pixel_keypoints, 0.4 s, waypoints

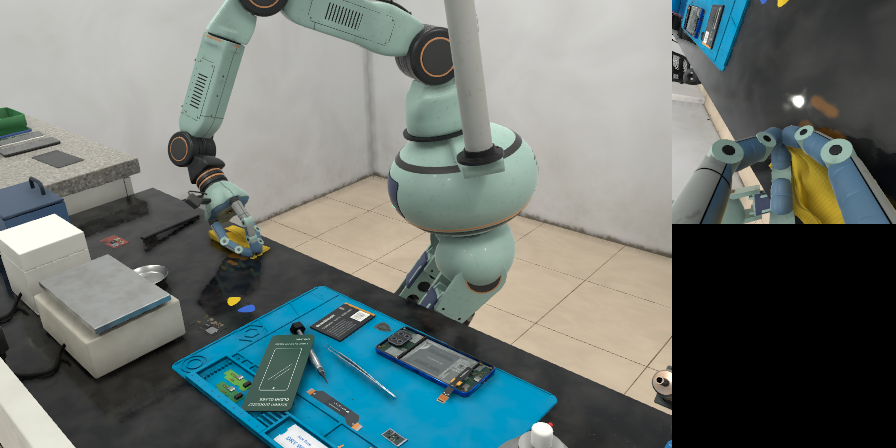R -163 47 1230, 53 80 -29, -35 52 78, 0, tips 0 -9 148, 8 1 148, -8 2 148. Camera 557, -7 -91 -42

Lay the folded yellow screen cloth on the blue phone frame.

R386450493415520495414525491t500513494i485494493m514494493
